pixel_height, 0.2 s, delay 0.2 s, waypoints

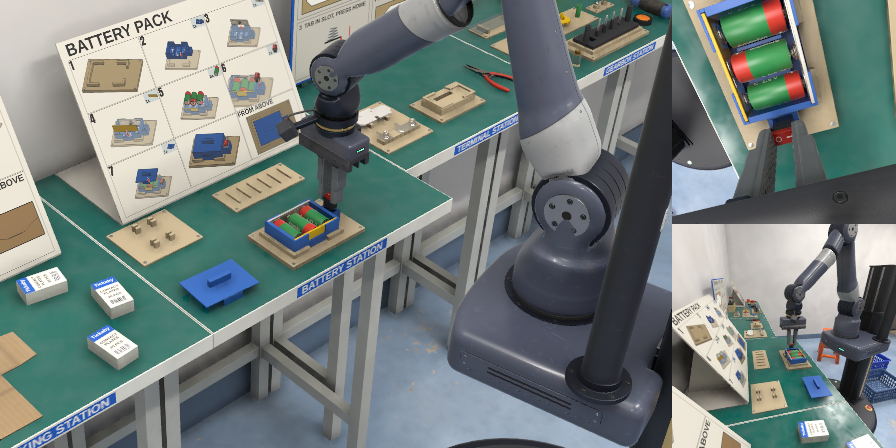R 51 1016 1484, 0 100 0, -71 0 71, 17. Camera 1081, 3 59 81, 100 -6 0

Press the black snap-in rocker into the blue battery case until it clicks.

R328193060501501499491
